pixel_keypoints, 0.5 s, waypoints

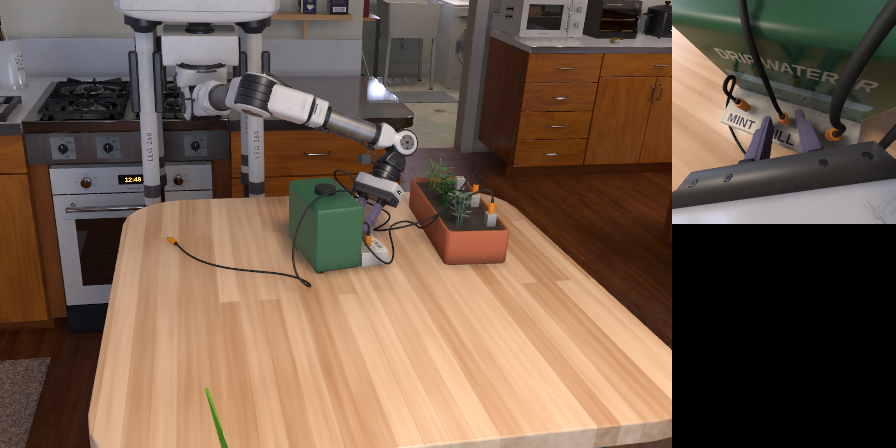R 56 2 1686, -45 87 -17, -78 -29 56, 31. Base. Camera 737, 4 -92 -40

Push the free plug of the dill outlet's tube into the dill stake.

R552383496541455498523446496 B500500500
